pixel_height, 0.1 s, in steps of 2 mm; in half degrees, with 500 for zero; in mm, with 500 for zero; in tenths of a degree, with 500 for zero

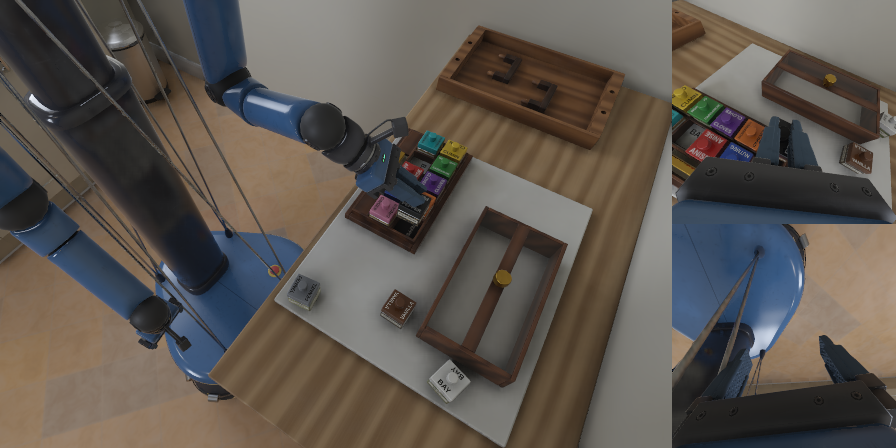R -458 1029 319, -25 95 17, -46 4 -89, 94. L 146 616 442, 77 61 -19, -23 0 -97, 16. Base. Camera 1568, -1 85 52, 100 1 0

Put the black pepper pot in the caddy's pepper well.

R164325270 L413198468500500500484 B500500500
